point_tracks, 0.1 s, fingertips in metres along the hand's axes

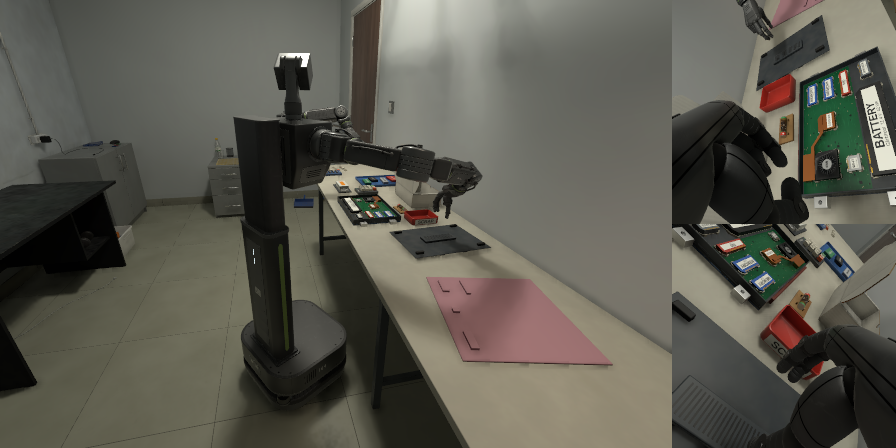R 416 -45 1202, -1 91 41, -27 -39 88, 56, tips 12 5 105, 20 74 105, 5 74 105, -8 34 56, -18 33 50. L 80 -388 1618, -2 91 41, -65 -32 68, 5, tips 15 -27 91, 15 -52 92, 5 -36 62, -8 -33 55, -18 -33 50. Base. Camera 572, 1 -91 -41
0: (445.2, 182.0, 1.153)
1: (446.3, 215.1, 1.169)
2: (435.2, 208.1, 1.236)
3 thumb: (0.012, 0.005, 0.105)
4 index: (0.020, 0.074, 0.105)
5 middle: (0.005, 0.074, 0.105)
6 ring: (-0.008, 0.034, 0.056)
7 little: (-0.018, 0.033, 0.050)
10: (350.9, 126.1, 1.568)
11: (348.4, 149.4, 1.626)
12: (351.6, 150.1, 1.609)
13 thumb: (0.015, -0.027, 0.091)
14 index: (0.015, -0.052, 0.092)
15 middle: (0.005, -0.036, 0.062)
16 ring: (-0.008, -0.033, 0.055)
17 little: (-0.018, -0.033, 0.050)
base: (0.000, 0.000, 0.000)

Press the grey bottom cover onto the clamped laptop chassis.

0: (444.2, 188.5, 1.164)
1: (445.2, 221.2, 1.180)
2: (434.3, 213.9, 1.247)
7 little: (-0.018, 0.033, 0.051)
10: (350.9, 126.1, 1.568)
11: (348.5, 149.4, 1.626)
12: (351.7, 150.1, 1.609)
14 index: (0.015, -0.051, 0.092)
17 little: (-0.017, -0.033, 0.050)
